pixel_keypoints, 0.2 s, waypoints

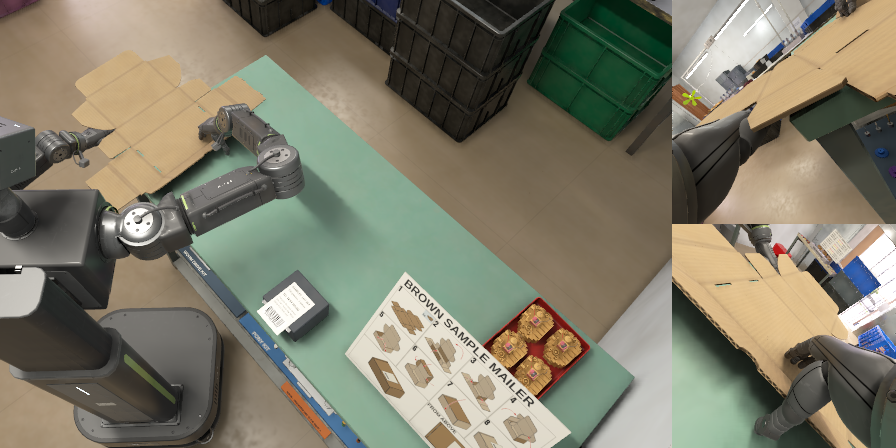R -349 -229 1558, -3 48 88, -81 -52 26, 81, tips 13 -6 103, 17 90 104, 3 90 105, -10 90 102, -23 87 86. L -673 -230 1631, 18 31 94, -51 84 -18, 23, tips 47 -87 62, 22 -118 85, 4 -129 86, -15 -122 82, -34 -103 72. Base. Camera 2084, 4 -48 -88

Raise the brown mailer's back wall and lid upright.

R371343510393397506367373509t500499500i501499500m499500502r500500500l500501499 L254358501273396501283375502t500501500i500497496m500500500r500500500 B500500500
